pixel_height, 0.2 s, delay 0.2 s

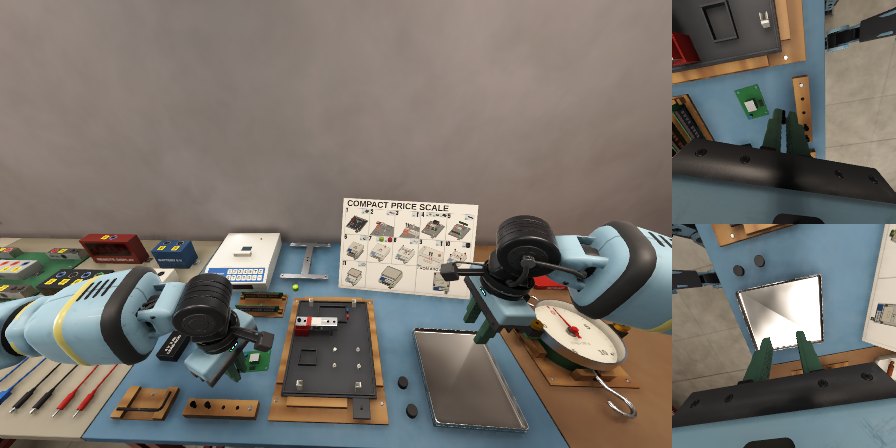R 276 416 262, -1 100 0, 2 0 100, 33. L -200 501 222, 1 100 -1, -41 -1 -91, 8. Base. Camera 601, 0 55 84, 100 0 0

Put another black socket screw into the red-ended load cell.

R475326185500500500499 L272333119500444501492 B500500500
